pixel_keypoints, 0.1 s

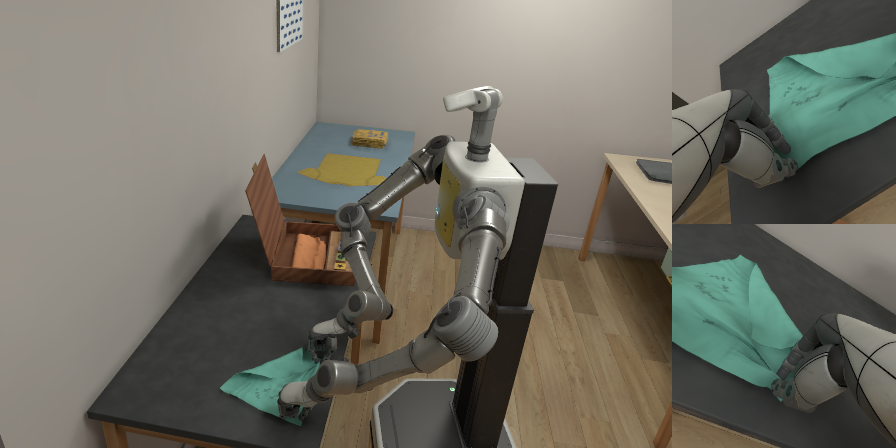R -46 408 1595, -8 93 36, -96 -16 22, 0, tips 18 44 132, 18 61 134, 7 48 68, -11 47 60. L -102 502 1407, -1 83 56, 96 17 -22, 1, tips 17 -40 134, 17 -66 136, 7 -47 80, -11 -43 71. Base. Camera 1118, 4 -88 -46

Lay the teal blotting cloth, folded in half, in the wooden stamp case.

R488651499488704499482702499t500509497i502490497m500500500r500500500 L460740500464785501460783499t501495500i501507499m500500500r500500500 B500500500
